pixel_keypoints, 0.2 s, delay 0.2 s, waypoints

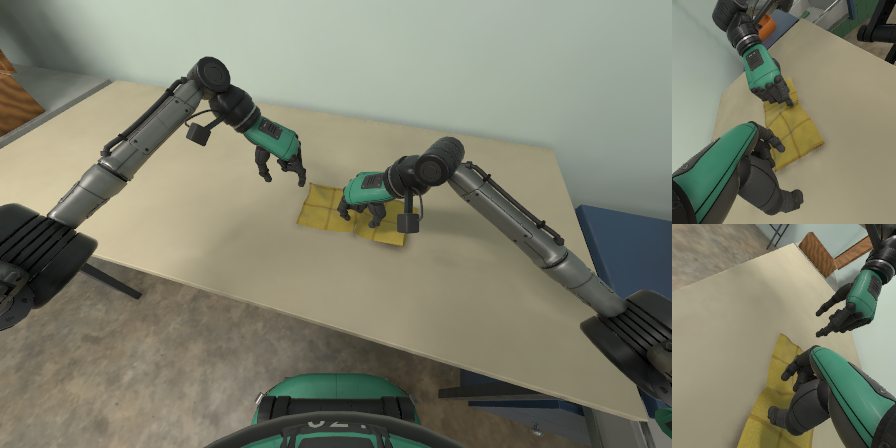R 51 -9 537, 3 51 86, -94 -28 20, 25, tips 15 19 124, 15 75 125, 6 43 74, -10 41 65, -22 39 59. L -114 -99 551, -5 54 84, -99 -15 4, 39, tips 15 -10 124, 15 -84 126, 6 -44 74, -10 -40 67, -21 -39 60. Base. Head 0 45. Camera 1253, 0 -58 -81

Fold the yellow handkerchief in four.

R530434483536501473516484489t500499500i500501500m500500500r500500499l501500501 L437362497434429497457434497t500500500i500500500m500500500r499500500l499500500 B500500500
